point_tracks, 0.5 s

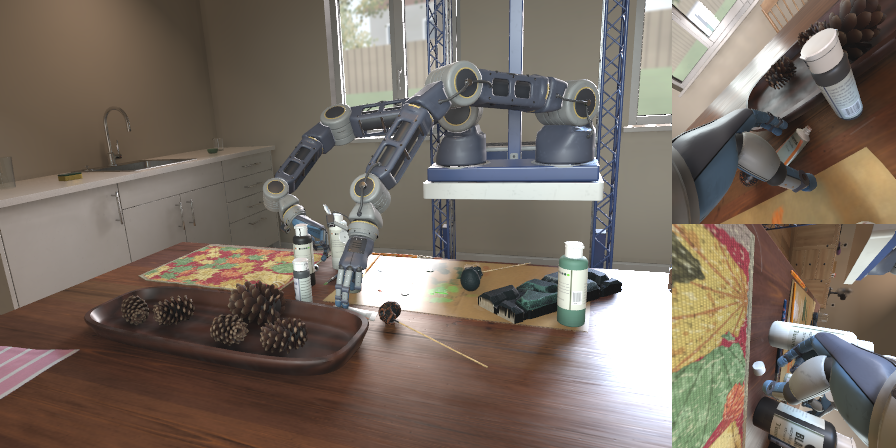R -53 87 1255, 3 90 -44, 100 -7 -6, 15, tips 12 20 104, 13 59 106, 6 36 63, -9 34 56. L 24 143 991, -5 96 27, 26 -25 93, 72, tips 13 3 104, 20 -82 105, 5 -82 105, -9 -34 55. Camera 416, -7 -97 -24
0: (313.9, 215.4, 1.308)
1: (307.9, 256.8, 1.256)
2: (321.3, 255.9, 1.254)
3: (0.012, 0.020, 0.104)
4: (0.013, 0.059, 0.106)
5: (0.006, 0.036, 0.063)
6: (-0.009, 0.034, 0.056)
10: (350.2, 236.8, 0.958)
11: (351.7, 284.1, 1.033)
12: (340.9, 301.3, 0.948)
13: (0.013, 0.003, 0.104)
14: (0.020, -0.082, 0.105)
15: (0.005, -0.082, 0.105)
16: (-0.009, -0.034, 0.055)

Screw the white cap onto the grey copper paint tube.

0: (314.7, 223.4, 1.314)
1: (308.9, 264.9, 1.262)
2: (322.3, 264.1, 1.260)
5: (0.006, 0.036, 0.062)
10: (350.9, 248.0, 0.964)
11: (352.2, 294.5, 1.039)
12: (341.1, 312.2, 0.954)
16: (-0.009, -0.034, 0.056)
